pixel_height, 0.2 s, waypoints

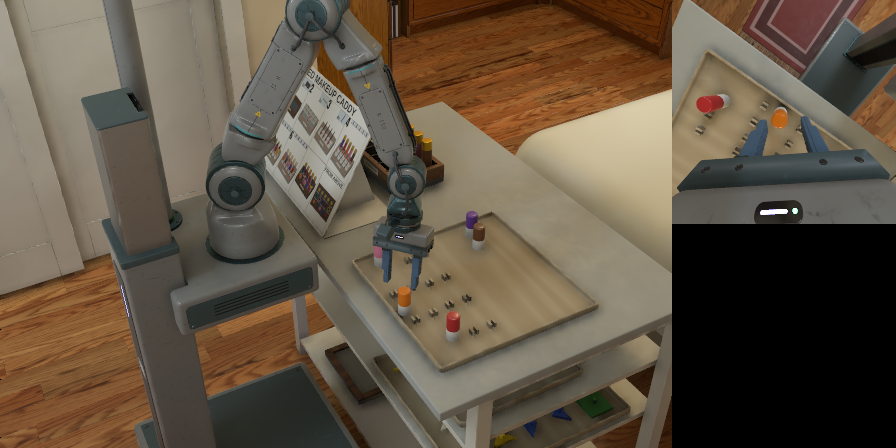R 73 1068 1275, -7 99 -15, -91 0 41, 47. Camera 1161, -3 59 81, 100 5 0

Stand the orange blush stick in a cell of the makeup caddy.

R400286070500500500500
